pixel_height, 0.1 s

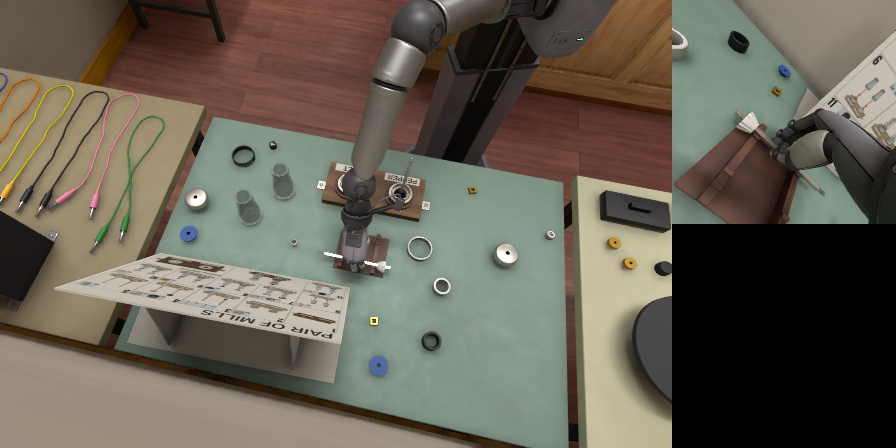R 69 867 295, 12 99 -3, -21 0 -98, 1, tips 13 33 104, 19 46 105, 6 46 105, -9 33 49. Base. Camera 897, 1 91 41, 100 -2 0

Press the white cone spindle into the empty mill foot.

R359260031500500500499t502515494i499493497m499493496r500497501 B500500500
